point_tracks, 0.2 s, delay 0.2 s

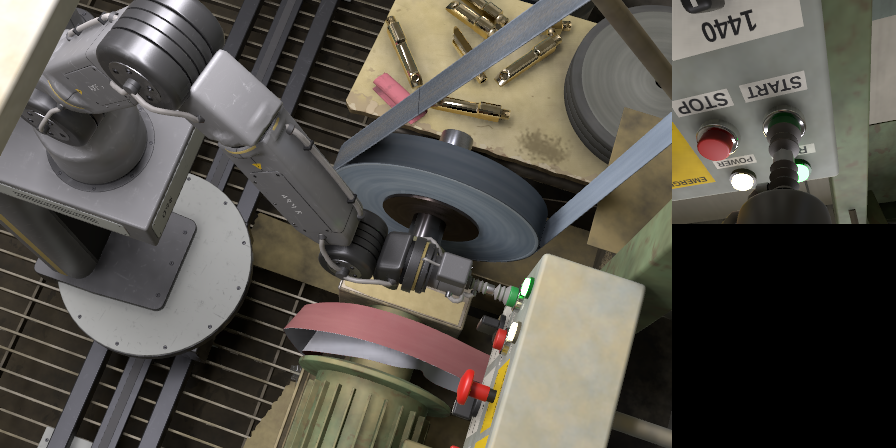R 209 87 1083, 94 31 -11, 33 -89 30, 40. Camera 2164, -1 -32 -95
0: (412.9, 263.5, 1.096)
1: (500.8, 317.8, 1.074)
2: (514.3, 272.2, 1.092)

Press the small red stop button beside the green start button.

0: (388.4, 289.2, 1.086)
1: (476.6, 344.6, 1.063)
2: (490.6, 298.1, 1.082)
